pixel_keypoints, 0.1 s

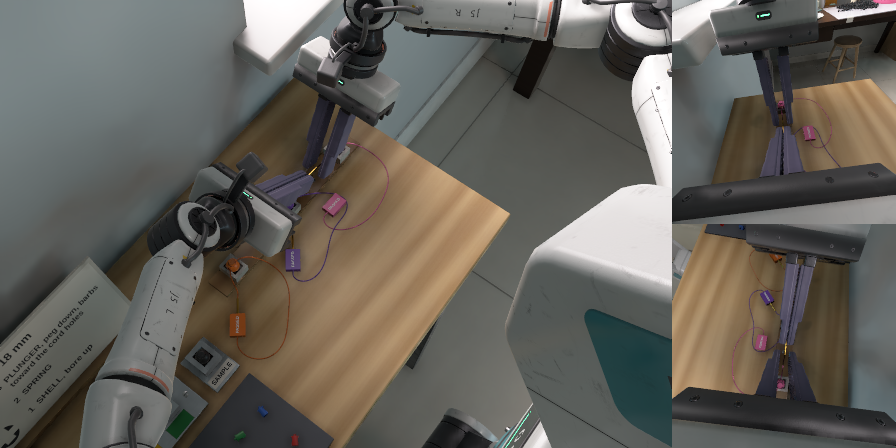R -24 -86 1004, -26 68 68, -80 -55 24, 16. L -49 -57 987, 44 -28 85, 80 55 -24, 2. Base. Camera 907, 2 -43 -90

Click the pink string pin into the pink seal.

R505310505491422504471402503 L417470500469442501459432500 B500500500
